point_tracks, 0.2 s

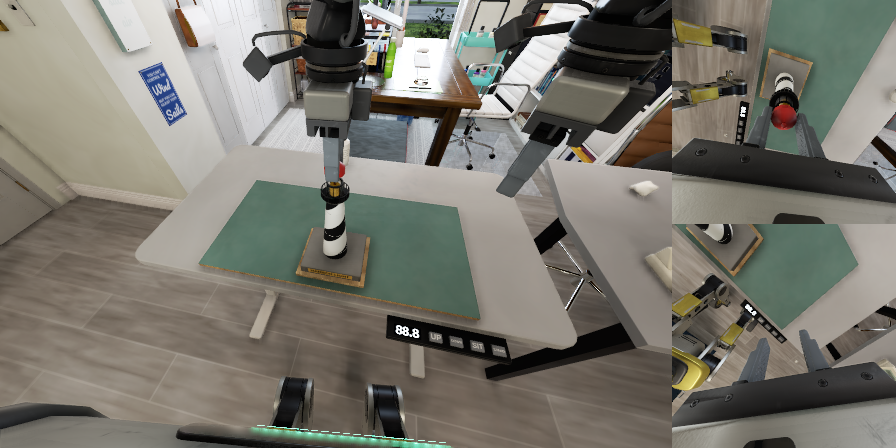R 234 -62 291, 0 65 76, 66 -57 49, 43. L -2 -91 347, 0 66 75, 15 -74 65, 33. Base. Head 4 49. Camera 470, 0 -66 -75
0: (596.5, 65.9, 0.200)
1: (507.9, 187.0, 0.276)
2: (520.7, 164.5, 0.307)
10: (333.2, 74.5, 0.256)
11: (336.1, 154.8, 0.364)
12: (330.8, 174.6, 0.329)
base: (0.000, 0.000, 0.000)
head: (0.068, 0.855)

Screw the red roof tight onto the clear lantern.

10: (333.3, 78.5, 0.259)
11: (335.9, 157.7, 0.366)
12: (331.0, 176.1, 0.333)
head: (0.069, 0.853)
